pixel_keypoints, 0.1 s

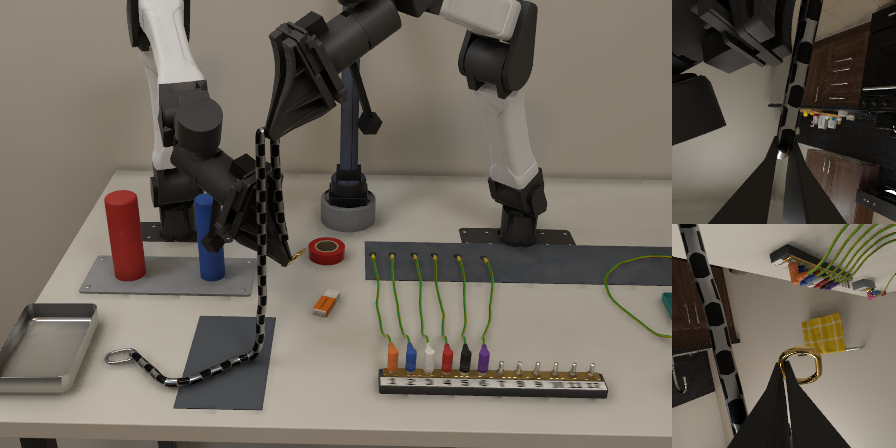R -71 45 1079, 76 61 -23, 55 -41 73, 4. L -72 -113 982, -78 60 -14, 47 42 -78, 10. Camera 710, 1 -88 -48

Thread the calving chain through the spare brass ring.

R381468500442554502450544498 L517281503444373509437365501
